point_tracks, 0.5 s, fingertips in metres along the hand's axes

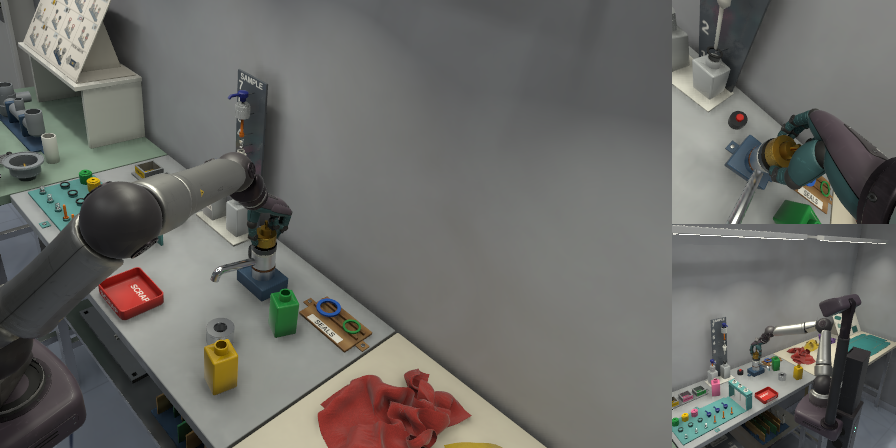R -162 27 1211, -13 83 54, 62 -35 70, 43, tips 15 17 124, 24 74 125, 6 75 125, -10 40 60, -21 39 55. Base. Camera 857, 13 -82 -55
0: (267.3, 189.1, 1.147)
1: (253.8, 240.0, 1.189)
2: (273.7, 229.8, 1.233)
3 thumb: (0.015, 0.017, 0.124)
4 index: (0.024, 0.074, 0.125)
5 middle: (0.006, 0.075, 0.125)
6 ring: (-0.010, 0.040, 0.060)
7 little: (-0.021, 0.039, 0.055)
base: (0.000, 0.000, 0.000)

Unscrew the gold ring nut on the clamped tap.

0: (267.6, 189.2, 1.143)
1: (268.5, 240.6, 1.192)
2: (260.6, 228.8, 1.226)
3 thumb: (0.015, 0.031, 0.122)
4 index: (0.023, 0.066, 0.124)
5 middle: (0.006, 0.066, 0.123)
6 ring: (-0.010, 0.042, 0.056)
7 little: (-0.021, 0.040, 0.053)
